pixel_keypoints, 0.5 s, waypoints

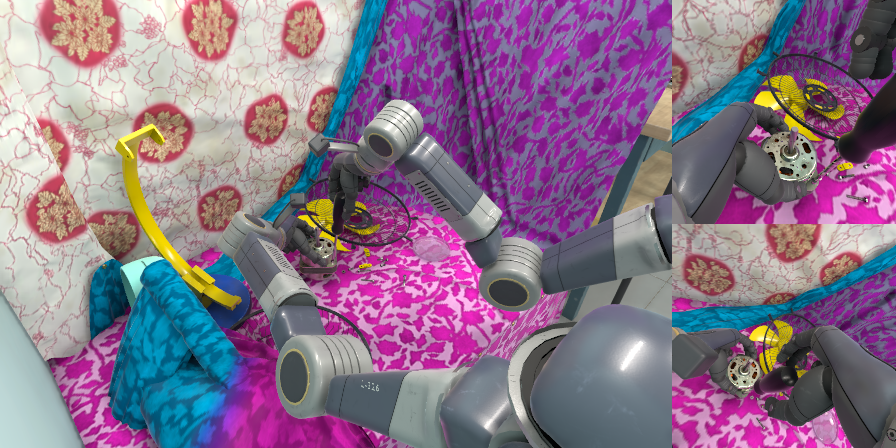R 11 -38 869, -14 80 59, -25 -60 76, 47, tips 15 16 124, 24 77 126, 6 78 125, -10 40 66, -21 39 60. L -43 52 971, 63 50 59, 27 56 -78, 68, tips 15 -6 125, 24 -88 126, 6 -89 126, -11 -43 56, -22 -42 51. Camera 675, -2 -81 -59

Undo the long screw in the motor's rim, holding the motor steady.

R514385501508479512502460490t500514501i500488500m500489500r500500500l499500500 L439492499483551505475520493t503457491i499521498m500523495r501500501l501501501
